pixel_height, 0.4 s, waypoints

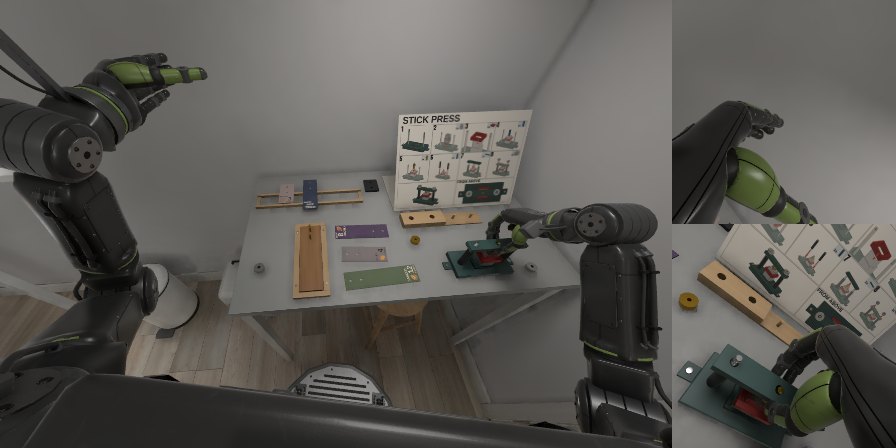R 410 468 323, 1 100 -1, -8 1 100, 25, tips 15 25 125, 24 64 125, 6 64 125, -10 43 56, -22 42 51. L -252 120 420, 61 5 79, 79 -4 -61, 96, tips 15 12 123, 21 -106 124, 4 -106 125, -13 -107 122, -28 -104 102. Base. Camera 577, 0 77 63, 100 0 0

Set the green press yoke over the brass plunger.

R513235138500500500535t500484500i500519500m500519500r500498504l500499503 L177067457 B500500500
